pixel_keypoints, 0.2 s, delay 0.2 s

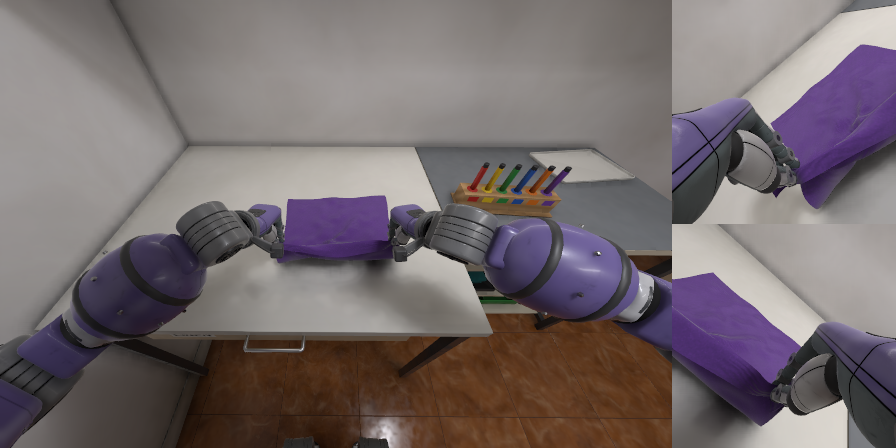R 140 38 527, 0 55 83, -18 -82 54, 0, tips 18 45 123, 22 56 127, 4 47 125, -13 47 121. L -140 37 528, 0 56 83, -13 82 -55, 0, tips 15 -39 125, 24 -51 126, 7 -51 125, -11 -43 56. Base. Head 0 49. Camera 1327, 0 -66 -75

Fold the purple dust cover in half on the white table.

R573518490560567479558556482t504540473i497468483m502487491 L426516489438566480440556483t508453470i492525487m497522485r500500500 B500500500
